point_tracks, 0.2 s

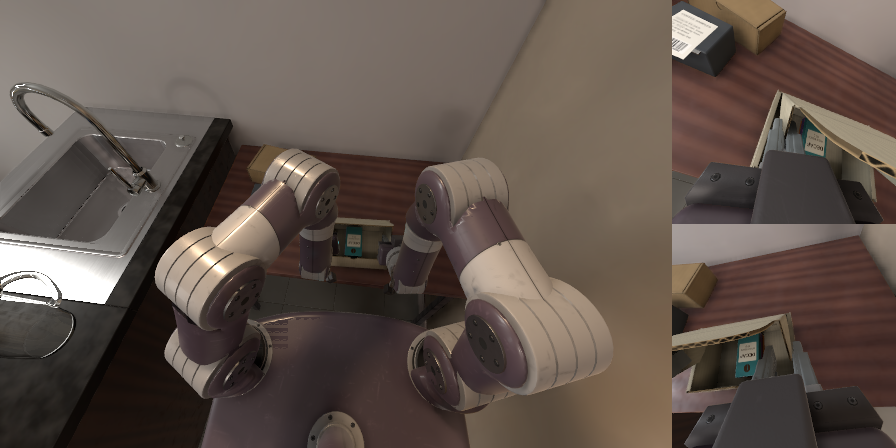R 160 49 780, 2 -30 96, 100 5 -1, 26. L -34 28 822, 6 -30 95, 99 -13 -10, 6. Base. Head 3 57. Camera 1619, 0 -54 -84
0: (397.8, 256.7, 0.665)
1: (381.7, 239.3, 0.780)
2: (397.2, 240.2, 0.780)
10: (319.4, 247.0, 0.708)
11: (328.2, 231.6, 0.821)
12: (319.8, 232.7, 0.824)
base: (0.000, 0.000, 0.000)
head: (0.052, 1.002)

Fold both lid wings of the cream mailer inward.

0: (402.1, 254.2, 0.635)
1: (384.1, 244.1, 0.753)
2: (397.0, 244.7, 0.754)
10: (319.3, 247.3, 0.708)
11: (327.0, 231.9, 0.821)
12: (320.7, 232.7, 0.823)
head: (0.053, 1.001)
